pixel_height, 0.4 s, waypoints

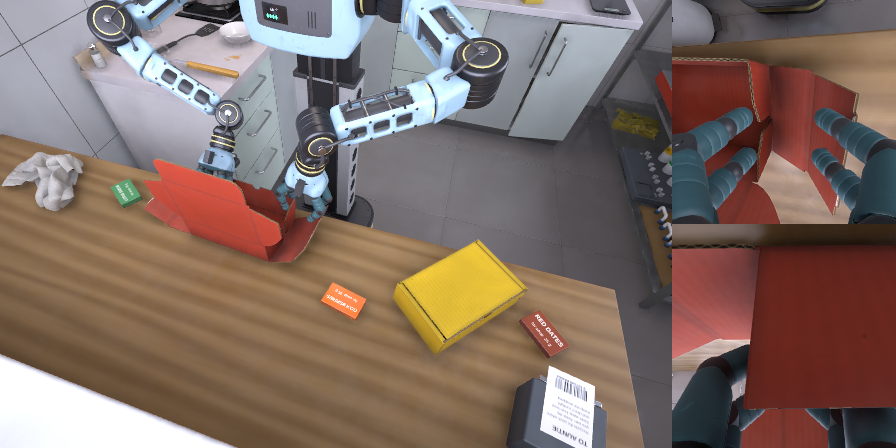R -318 680 603, -27 66 -70, 93 0 -36, 0, tips 18 -4 130, 19 8 130, -19 6 130, -19 -3 128. L -71 610 529, -19 98 8, 91 21 -36, 46, tips 19 31 131, 19 -32 131, -19 -31 131, -19 31 131. Base. Camera 730, 1 79 62, 100 -1 0

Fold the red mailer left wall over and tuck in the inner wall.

R207201046502501500501t501526482i500463472m500463470r500534472 L295212084492500484500t500500500i500500500r500500500 B500500500
